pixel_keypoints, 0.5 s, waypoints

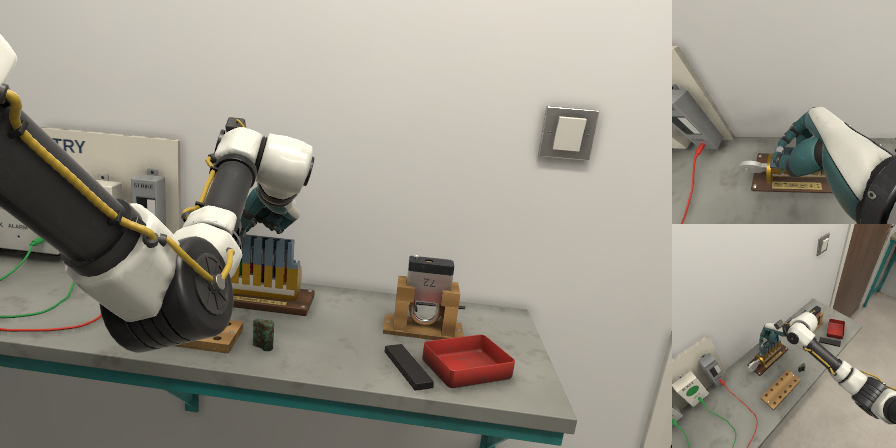R -158 7 979, -61 65 45, 39 -24 89, 2, tips 16 35 124, 16 58 126, 7 45 63, -10 43 56, -22 42 51. Base. Camera 441, 7 -95 -29

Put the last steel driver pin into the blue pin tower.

R450421486403499474419488500t500480500i499521500m500499504r500499503l500499503 B500500500
